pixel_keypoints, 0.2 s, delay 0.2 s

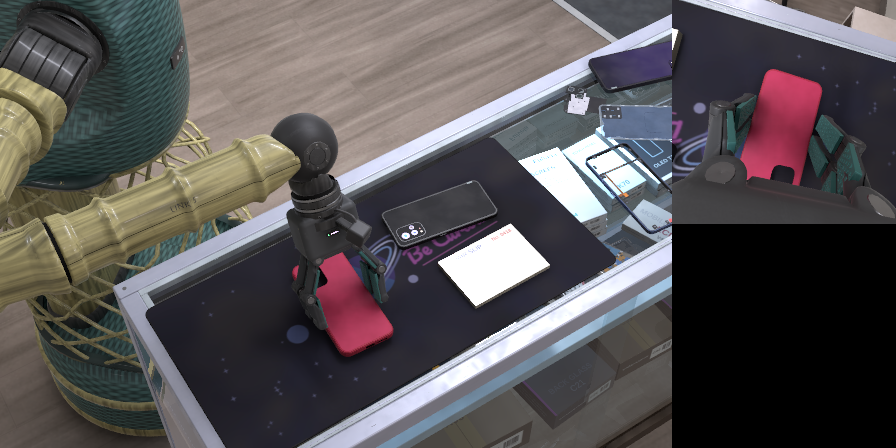R 13 103 1428, 23 86 46, -89 38 -26, 78. Camera 2146, -6 -64 -77

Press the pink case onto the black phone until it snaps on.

R499459492552540500504596493
